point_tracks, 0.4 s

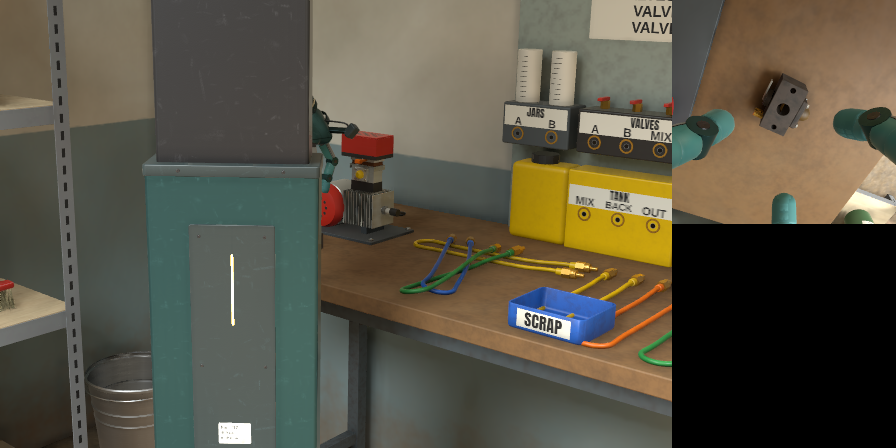R -57 -67 1874, -1 97 24, -73 16 -67, 76, tips 0 -46 152, 40 23 153, -40 23 152. Base. Camera 505, 1 -97 -24
0: (305.8, 127.6, 1.845)
1: (323.8, 185.3, 1.906)
2: (287.4, 191.9, 1.842)
3: (0.000, -0.046, 0.152)
4: (0.040, 0.023, 0.153)
5: (-0.040, 0.023, 0.152)
base: (0.000, 0.000, 0.000)

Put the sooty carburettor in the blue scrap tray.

0: (304.0, 159.4, 1.856)
1: (320.7, 215.3, 1.919)
2: (286.5, 223.6, 1.851)
5: (-0.039, 0.023, 0.152)
